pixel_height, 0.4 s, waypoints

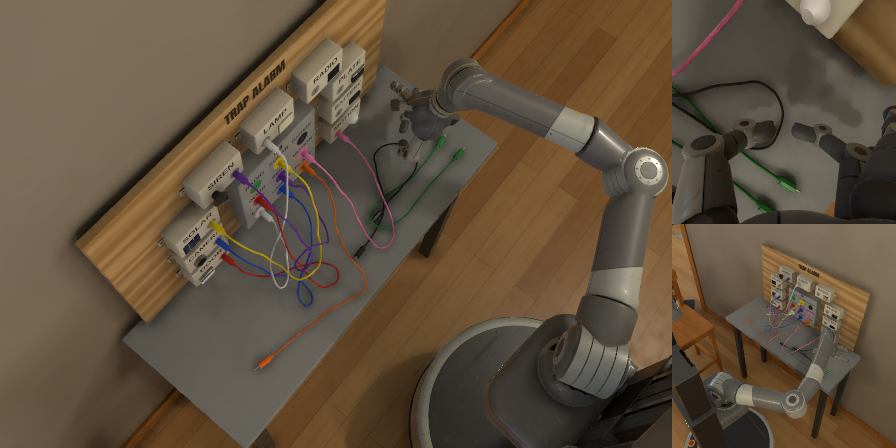R 195 1455 827, -37 93 8, 7 -6 100, 19, tips 0 -22 158, 30 124 157, 0 20 160, -30 125 157. Base. Camera 1490, 2 92 38, 100 -3 0

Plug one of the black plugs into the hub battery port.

R394142004500501500499t500500500i500500500m500500501r500500500 B500500500
